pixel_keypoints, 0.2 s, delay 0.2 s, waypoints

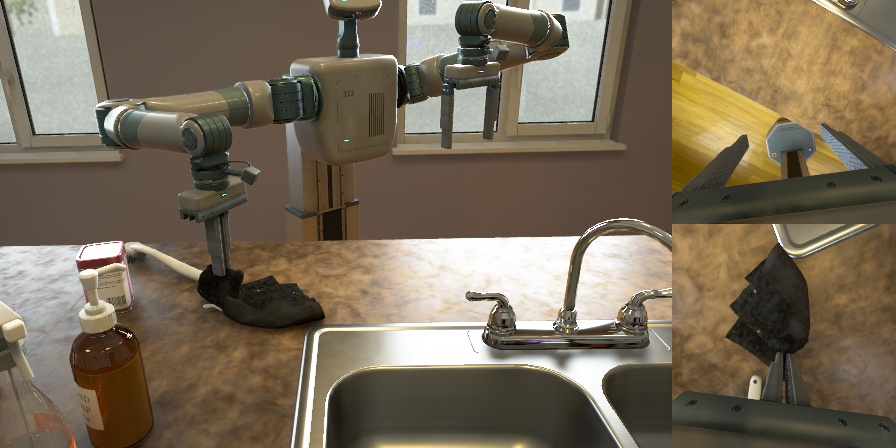R -221 84 1025, 2 93 37, -52 33 -79, 5. L 306 -198 1227, 3 93 37, -82 23 -52, 128. Camera 1541, -3 -93 -37

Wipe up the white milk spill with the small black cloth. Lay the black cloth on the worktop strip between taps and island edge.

R405506532414585528408592533 L633292500607378500651364500
